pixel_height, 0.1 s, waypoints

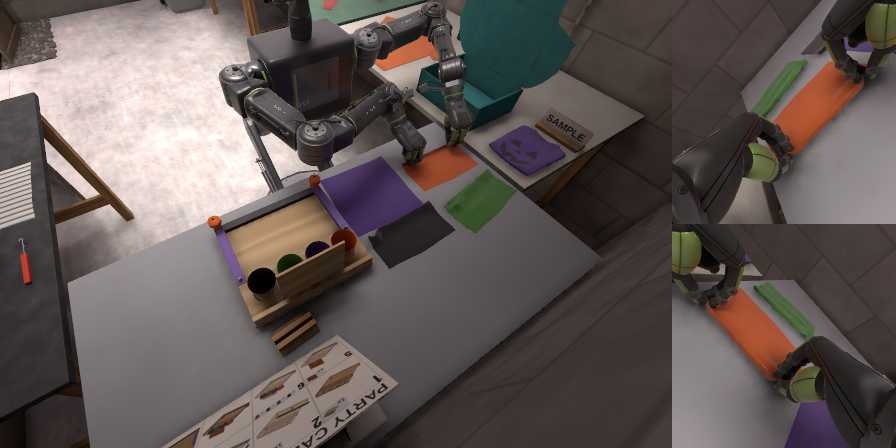R 257 703 725, 8 99 -11, 73 -14 -67, 0, tips 16 40 125, 24 53 126, 7 52 126, -10 42 58, -22 40 53. L 405 704 819, 7 99 -11, -29 13 95, 0, tips 16 -43 122, 24 -58 124, 6 -56 124, -10 -41 58, -22 -41 52. Base. Camera 725, 1 83 56, 100 -1 0

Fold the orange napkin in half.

R410160022501500501524t499487499i500513499m499515499r500499505l501499504 L449141021501500501523t499516502i500493501m500491501r500501506l501502507 B500500500
